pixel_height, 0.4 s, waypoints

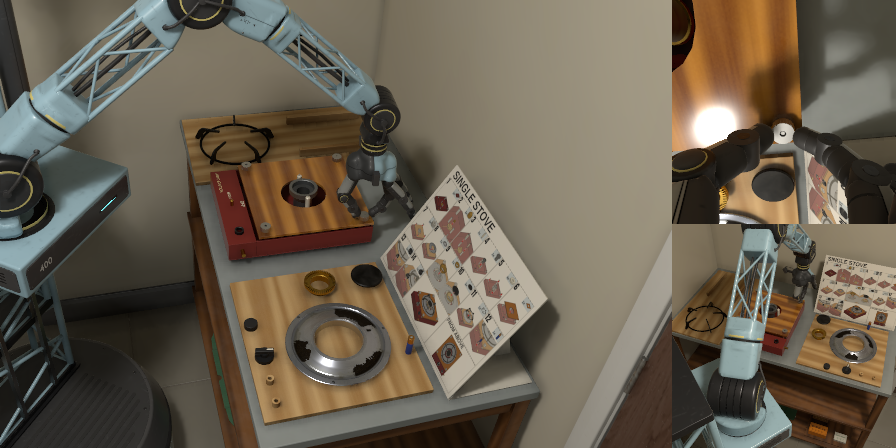R 161 1143 1379, 0 100 0, 99 0 14, 17, tips 0 -22 175, 30 112 167, 0 19 177, -30 112 167. Base. Camera 1247, 5 65 75, 100 -8 0

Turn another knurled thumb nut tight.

R364209103500499500507t500496500i500498501m500504500r500500500 B500500500
